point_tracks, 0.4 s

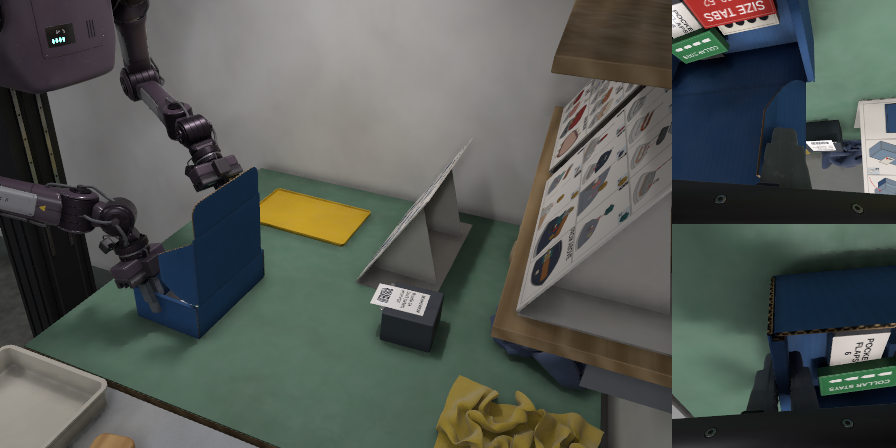R -379 172 1209, 28 90 35, 43 -44 79, 9. L -233 -34 1312, 48 88 -6, 70 -34 63, 0. Base. Camera 823, 4 -86 -50
0: (135.0, 254.2, 1.167)
1: (152.8, 307.3, 1.197)
2: (162.0, 299.8, 1.220)
10: (210.1, 163.1, 1.319)
11: (237.7, 206.8, 1.318)
12: (230.7, 209.6, 1.305)
base: (0.000, 0.000, 0.000)

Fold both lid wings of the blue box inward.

0: (135.2, 254.8, 1.168)
1: (154.7, 306.5, 1.202)
2: (160.9, 301.3, 1.218)
10: (211.5, 159.0, 1.338)
11: (238.7, 202.1, 1.337)
12: (231.6, 204.9, 1.324)
